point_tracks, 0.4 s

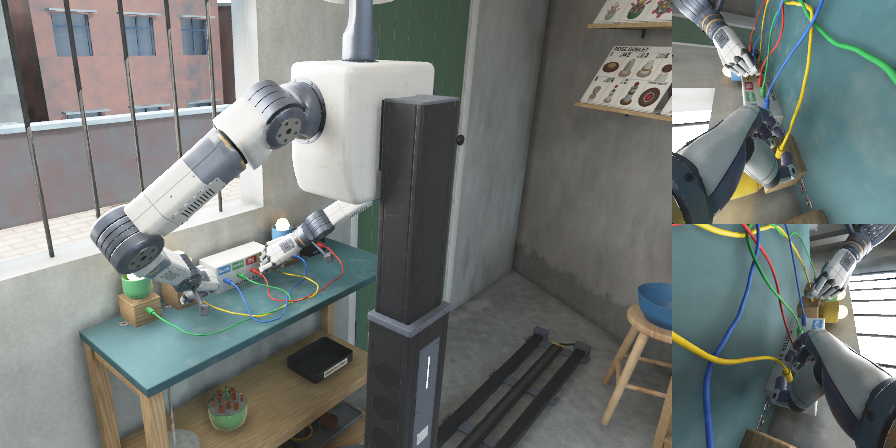R -210 142 1609, -51 53 68, -67 24 -70, 14, tips 17 26 107, 17 68 108, 6 44 73, -10 40 66, -22 40 57. L -390 207 1421, -51 53 67, -67 24 -70, 14, tips 17 -27 106, 17 -68 108, 6 -44 71, -10 -40 64, -22 -40 58. Base. Camera 711, 1 -94 -34
0: (285.1, 249.4, 1.528)
1: (272.3, 266.7, 1.621)
2: (263.9, 270.0, 1.597)
3: (0.017, 0.026, 0.107)
4: (0.017, 0.068, 0.108)
5: (0.006, 0.044, 0.073)
6: (-0.010, 0.040, 0.066)
7: (-0.022, 0.040, 0.057)
10: (209.5, 277.6, 1.340)
11: (189.1, 299.6, 1.409)
12: (199.6, 295.4, 1.433)
13: (0.017, -0.027, 0.106)
14: (0.017, -0.068, 0.108)
15: (0.006, -0.044, 0.071)
16: (-0.010, -0.040, 0.064)
17: (-0.022, -0.040, 0.058)
base: (0.000, 0.000, 0.000)

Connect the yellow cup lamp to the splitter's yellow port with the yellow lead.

0: (286.5, 246.3, 1.519)
1: (273.5, 263.9, 1.613)
2: (265.2, 267.2, 1.589)
4: (0.017, 0.067, 0.108)
5: (0.006, 0.044, 0.075)
6: (-0.010, 0.040, 0.065)
7: (-0.022, 0.040, 0.059)
10: (210.6, 274.1, 1.332)
11: (190.0, 296.5, 1.401)
12: (200.6, 292.3, 1.425)
13: (0.017, -0.026, 0.107)
14: (0.017, -0.067, 0.108)
15: (0.006, -0.044, 0.074)
16: (-0.010, -0.040, 0.066)
17: (-0.022, -0.040, 0.059)
